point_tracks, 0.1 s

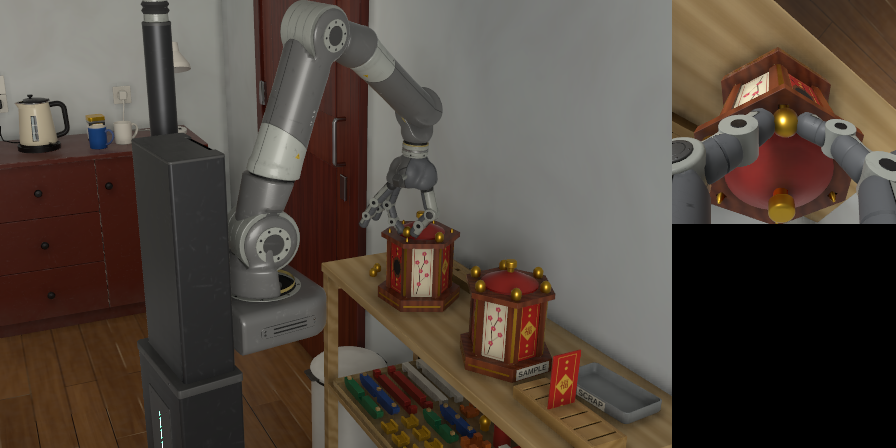R 169 7 1863, -5 93 36, -86 -22 46, 14, tips 0 -19 175, 30 101 174, 0 19 177, -30 101 174. Base. Camera 826, 0 -94 -33
0: (411.7, 176.9, 1.820)
1: (414.0, 227.5, 1.855)
2: (400.7, 224.3, 1.871)
3: (0.000, -0.019, 0.175)
4: (0.030, 0.101, 0.174)
5: (0.000, 0.019, 0.177)
6: (-0.030, 0.101, 0.174)
base: (0.000, 0.000, 0.000)

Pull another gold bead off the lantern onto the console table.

0: (410.8, 176.3, 1.822)
1: (410.3, 226.2, 1.860)
2: (402.5, 224.3, 1.869)
3: (0.000, 0.001, 0.166)
4: (0.030, 0.096, 0.176)
5: (0.000, -0.013, 0.162)
6: (-0.030, 0.096, 0.176)
base: (0.000, 0.000, -0.001)
